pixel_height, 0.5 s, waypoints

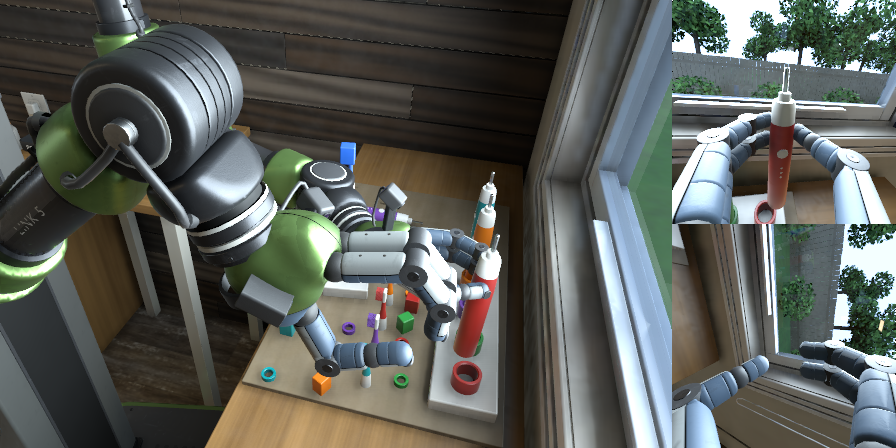R 68 282 242, 88 43 -20, 42 -90 -5, 29, tips 0 -24 129, 12 23 131, -12 23 131. L 164 393 427, 91 4 -40, -40 -1 -91, 17, tips 0 16 145, 12 -19 146, -12 -19 146. Base. Camera 623, 1 60 80, 100 -1 0

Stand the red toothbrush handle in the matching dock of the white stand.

R428340341500500500501t500500500i500500500m500500500 L478304180498500495485t500482492i500517494m500517493 B500500500
